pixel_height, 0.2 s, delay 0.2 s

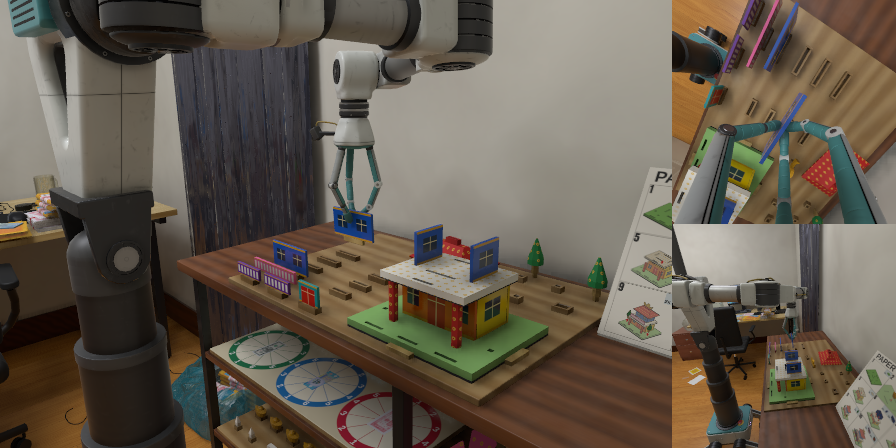R 27 278 1090, -3 100 -2, 76 3 65, 2, tips 0 -10 200, 5 4 199, -6 4 199. Base. Camera 432, -1 26 97, 100 4 0

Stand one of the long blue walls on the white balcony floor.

R399210180499500500498t500512496i493490496m506492497 B500500500
